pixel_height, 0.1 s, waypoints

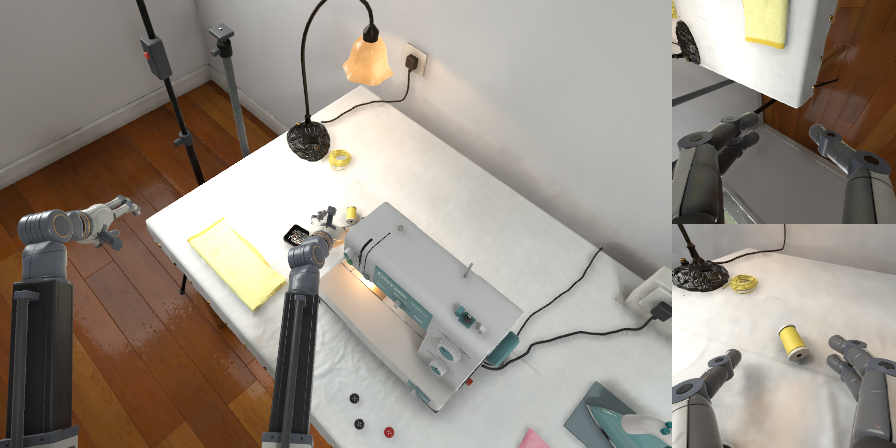R 41 1038 722, 36 50 79, 93 -9 -36, 96, tips 0 -57 146, 12 56 146, -12 56 146. L -480 912 620, 13 78 61, -60 55 -58, 55, tips 0 37 145, 12 -36 146, -12 -35 146. Camera 1072, 2 83 56, 100 -2 0

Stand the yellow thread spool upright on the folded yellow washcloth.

R344217032499498497488t500506500i500494500m500494500 L121220160500500500501t500501500i500500500m500500500
